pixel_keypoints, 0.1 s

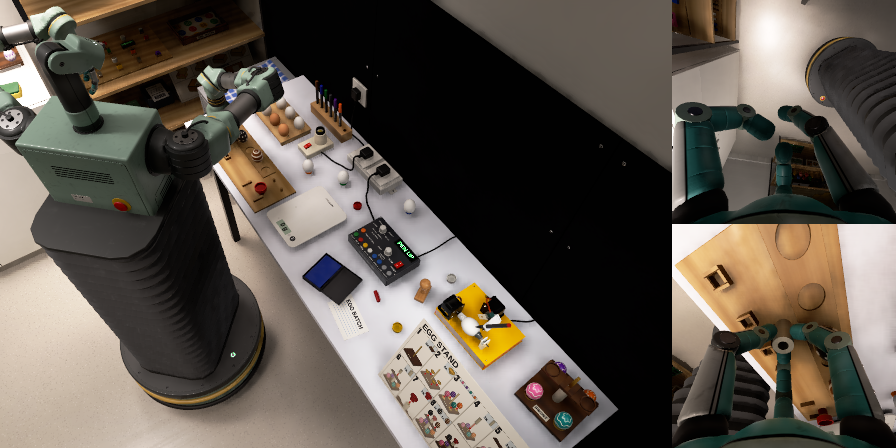R -399 -326 1860, 1 58 81, 94 28 -21, 18, tips 0 -18 146, 14 8 146, -15 9 146. L -791 -431 1662, 1 58 81, 98 15 -12, 10, tips 0 0 147, 16 -10 109, -16 -10 108. Base. Camera 1362, 0 -58 -81

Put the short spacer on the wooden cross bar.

R383326500387363499392365501t500507497i490495495m510495495 L240253500261300500251299500t500500500i500500500m500500500 B500500500
